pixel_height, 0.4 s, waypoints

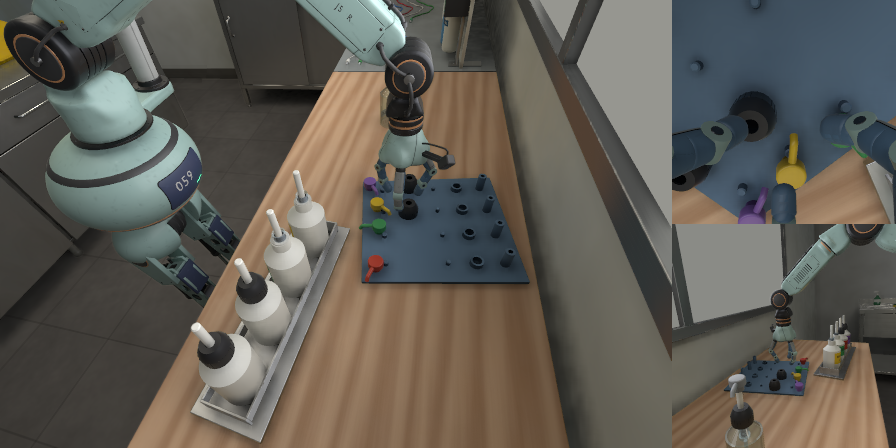R 92 471 508, 0 100 -6, -97 -1 -23, 55, tips 0 -35 146, 31 17 146, -31 18 146. Base. Camera 556, -7 73 68, 100 10 0

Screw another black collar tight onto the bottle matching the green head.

R408188079500496500501t500501500i500500500m500500500
